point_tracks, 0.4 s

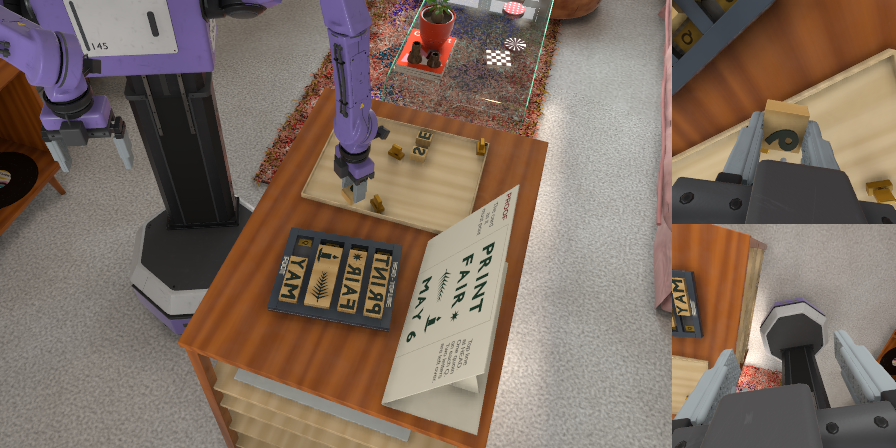R -408 -109 1017, -1 61 79, -100 6 -6, 94. L 42 -81 1416, 0 61 79, -52 -68 52, 39. Base. Camera 1156, 1 -61 -79
0: (72.5, 105.4, 0.922)
1: (130.1, 157.5, 1.020)
2: (62.1, 160.9, 1.014)
10: (353.6, 153.6, 1.321)
11: (345.9, 181.0, 1.431)
12: (359.2, 197.0, 1.401)
base: (0.000, 0.000, 0.000)

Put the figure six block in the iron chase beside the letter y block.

0: (72.5, 105.3, 0.922)
1: (130.1, 157.4, 1.021)
2: (62.2, 160.8, 1.014)
10: (309.5, 188.1, 1.261)
11: (304.4, 220.5, 1.361)
12: (324.1, 226.4, 1.347)
